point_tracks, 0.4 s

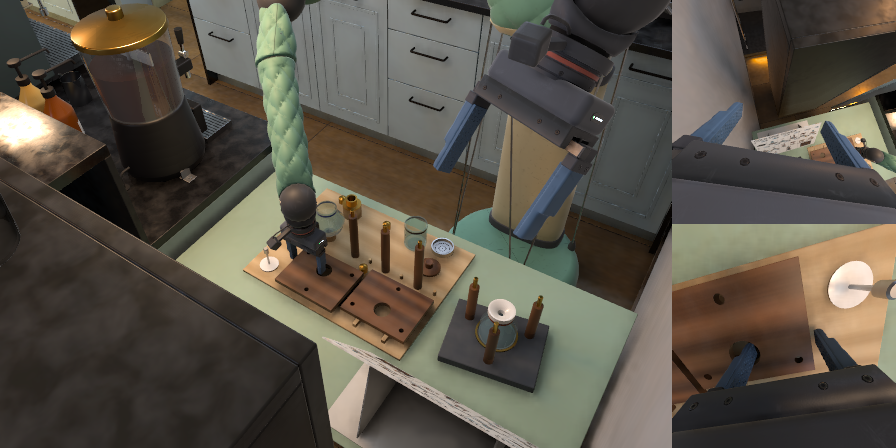R -73 95 1491, 7 69 72, -80 -39 45, 81. L 144 -32 563, -43 82 37, -49 -56 67, 110. Camera 1164, -7 -69 -72
0: (301.4, 227.9, 1.405)
1: (322.1, 268.4, 1.468)
2: (291.2, 251.9, 1.514)
10: (555.9, 76.1, 0.518)
11: (443.2, 156.9, 0.606)
12: (532.1, 228.1, 0.519)

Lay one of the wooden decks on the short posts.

0: (301.4, 227.6, 1.405)
1: (315.5, 264.6, 1.478)
2: (297.8, 255.2, 1.504)
10: (556.1, 75.2, 0.518)
11: (443.2, 156.1, 0.606)
12: (532.2, 227.2, 0.519)
